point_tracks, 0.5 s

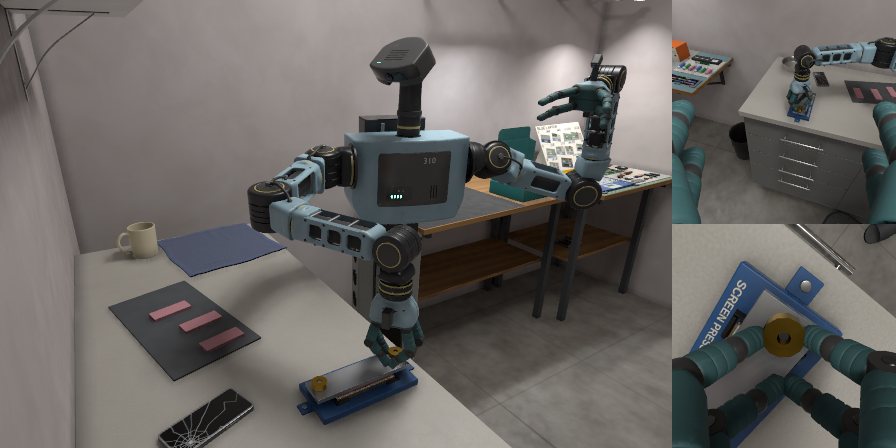R 106 248 818, 1 94 35, 91 14 -39, 20, tips 18 -18 130, 19 18 131, -19 6 127, -19 -6 127. L 530 -249 975, -68 52 -53, -71 -28 64, 112, tips 19 66 131, 19 -66 131, -19 -66 131, -19 66 131. Base. Camera 1440, -1 -94 -35
0: (393.9, 299.1, 0.776)
1: (381.3, 352.5, 0.826)
2: (401.9, 357.9, 0.810)
3: (0.018, -0.018, 0.130)
4: (0.019, 0.018, 0.131)
5: (-0.019, 0.006, 0.127)
6: (-0.019, -0.006, 0.127)
10: (591.8, 92.5, 1.038)
11: (542.2, 108.4, 1.018)
12: (605.0, 115.1, 0.933)
13: (0.019, 0.066, 0.131)
14: (0.019, -0.066, 0.131)
15: (-0.019, -0.066, 0.131)
16: (-0.019, 0.066, 0.131)
base: (0.000, 0.000, 0.000)

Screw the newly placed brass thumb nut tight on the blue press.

0: (399.8, 299.6, 0.774)
1: (383.2, 356.7, 0.814)
2: (410.5, 354.8, 0.818)
3: (0.018, -0.024, 0.131)
4: (0.019, 0.024, 0.131)
5: (-0.019, 0.011, 0.127)
6: (-0.019, -0.011, 0.127)
10: (591.7, 92.5, 1.039)
11: (542.1, 108.5, 1.018)
12: (604.9, 115.1, 0.933)
